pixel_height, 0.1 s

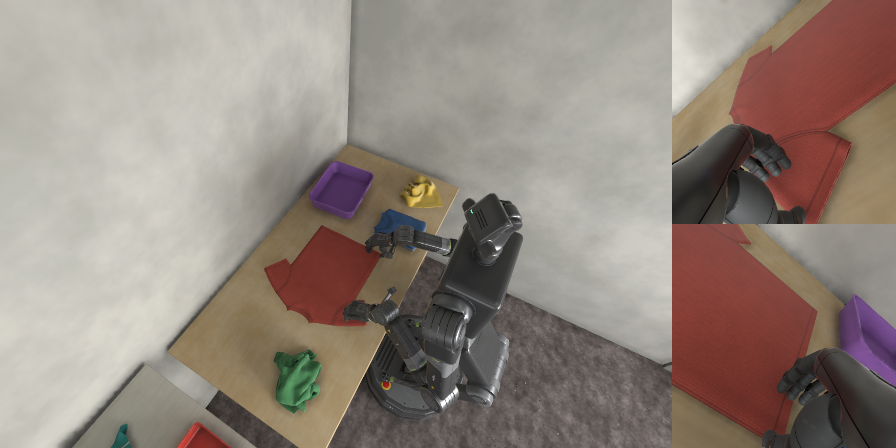R 181 1345 847, 0 100 0, -86 0 51, 42, tips 15 18 124, 21 75 125, 4 76 126, -12 76 122, -27 78 109. L 92 1346 548, 0 100 0, 86 0 -51, 42, tips 15 -18 124, 21 -75 125, 4 -75 126, -12 -76 122, -28 -78 109. Base. Camera 1383, 0 80 60, 100 0 0

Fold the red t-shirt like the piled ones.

R374252035500500500499t500500500i500500500m500500500r500500500l500500500 L357315035500500500499t500500500i500500500m500500500r500500500l500501500
